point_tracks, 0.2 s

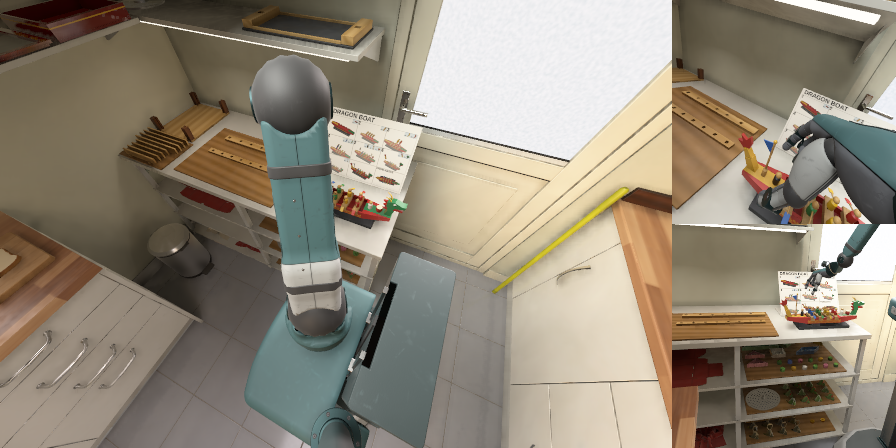R -125 -191 879, -35 32 88, 33 -84 44, 45, tips 15 6 124, 15 88 126, 6 43 74. Base. Head -65 55. Camera 1670, 0 -57 -82
0: (309.7, 152.6, 0.774)
1: (297.9, 178.1, 0.865)
2: (304.7, 165.1, 0.894)
3: (0.015, 0.006, 0.124)
4: (0.015, 0.088, 0.126)
5: (0.006, 0.043, 0.074)
base: (0.000, 0.000, 0.000)
head: (-1.134, 0.961)

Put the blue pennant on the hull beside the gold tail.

done
